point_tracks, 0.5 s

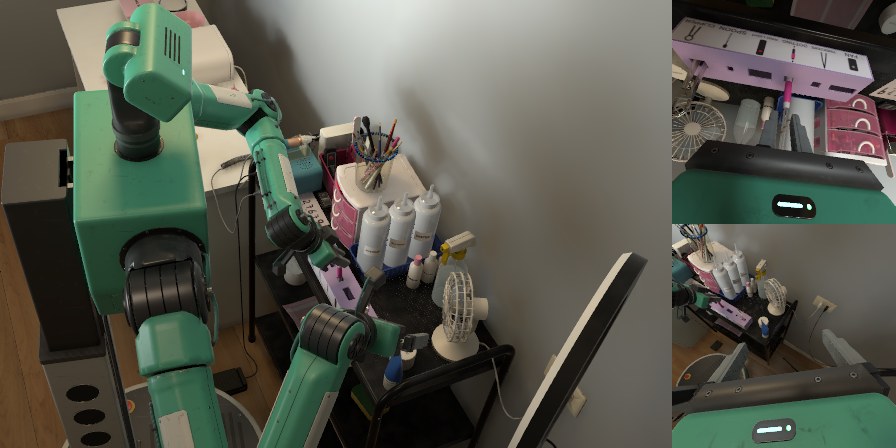R 86 173 1312, 44 8 89, 87 21 -45, 110. L 13 79 1846, 55 34 76, -40 -69 60, 18. Base. Camera 1527, 8 -68 -73
0: (357.2, 331.5, 1.204)
1: (352.8, 318.3, 1.341)
2: (424.3, 339.8, 1.282)
10: (310.6, 240.3, 1.755)
11: (337.1, 251.4, 1.858)
12: (343.9, 263.3, 1.835)
base: (0.000, 0.000, 0.000)

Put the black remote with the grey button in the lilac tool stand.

0: (357.2, 331.7, 1.204)
1: (352.8, 318.6, 1.341)
2: (424.3, 340.0, 1.282)
10: (302.4, 225.2, 1.747)
11: (329.3, 240.7, 1.848)
12: (333.6, 253.6, 1.824)
